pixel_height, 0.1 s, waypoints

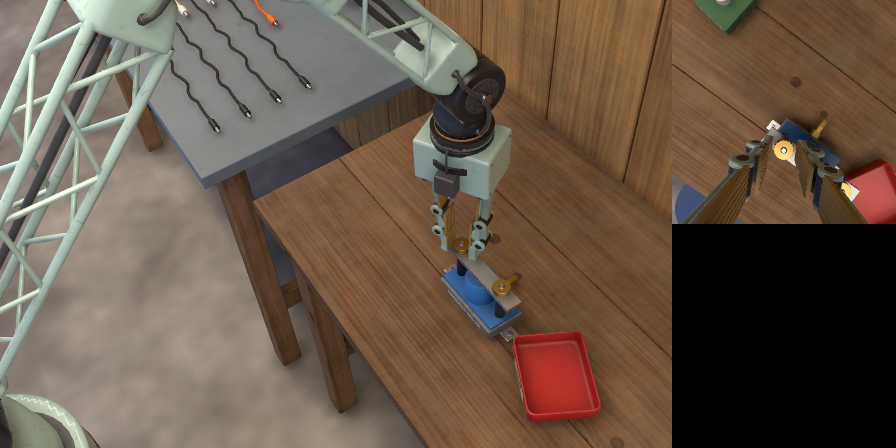R 82 1019 804, 0 100 0, 85 0 -52, 35. Camera 1140, -9 76 64, 99 12 0

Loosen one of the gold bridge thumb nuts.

R461239121500499500482
